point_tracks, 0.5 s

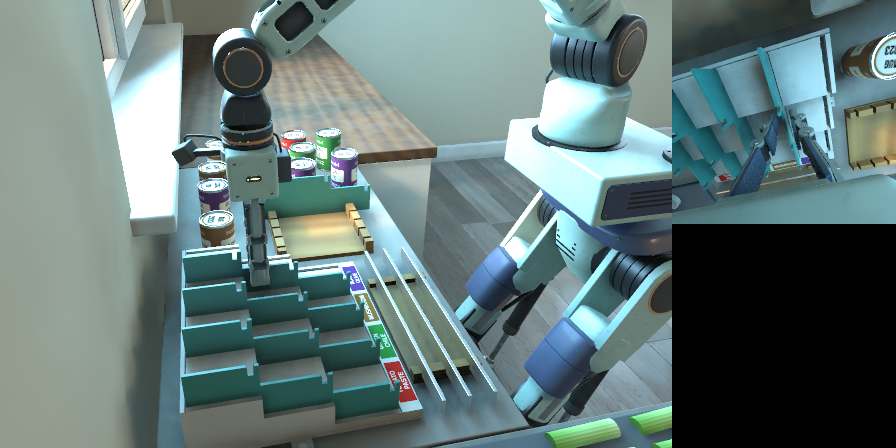R -109 57 794, 0 88 48, -22 -47 86, 22. Base. Camera 1299, 0 -88 -48
0: (250.8, 185.9, 0.736)
1: (258.7, 272.2, 0.776)
2: (255.5, 256.3, 0.812)
base: (0.000, 0.000, 0.000)

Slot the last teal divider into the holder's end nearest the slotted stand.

0: (249.2, 148.5, 0.714)
1: (257.4, 239.2, 0.754)
2: (254.2, 224.4, 0.790)
